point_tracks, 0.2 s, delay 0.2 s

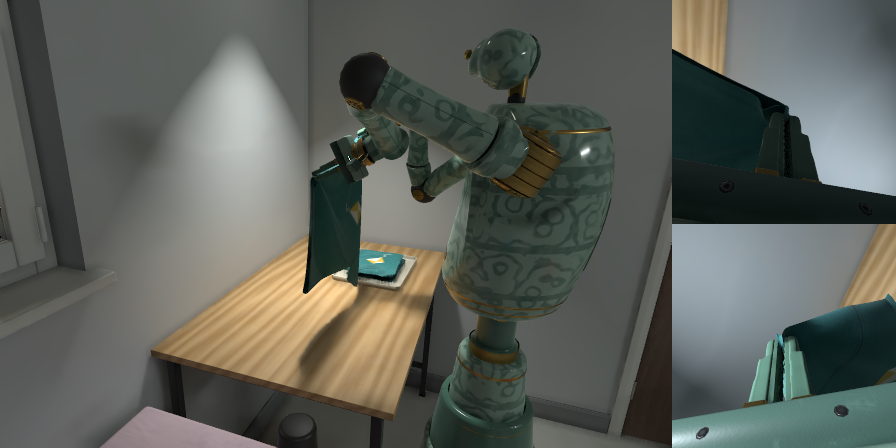R 87 -297 1399, -82 34 45, 56 61 56, 4. L -46 -128 1098, -83 34 44, -42 -90 -10, 3. Base. Camera 704, 2 -95 -30
0: (393.5, 116.5, 1.345)
1: (359.3, 130.3, 1.393)
2: (363.2, 135.8, 1.406)
10: (356.8, 154.8, 1.045)
11: (315.3, 169.5, 1.097)
12: (319.0, 177.8, 1.099)
base: (0.000, 0.000, 0.000)

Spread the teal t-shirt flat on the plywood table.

0: (393.5, 116.5, 1.345)
1: (359.2, 130.2, 1.392)
2: (363.3, 136.0, 1.406)
10: (356.8, 154.8, 1.045)
11: (315.5, 170.0, 1.097)
12: (318.8, 177.2, 1.099)
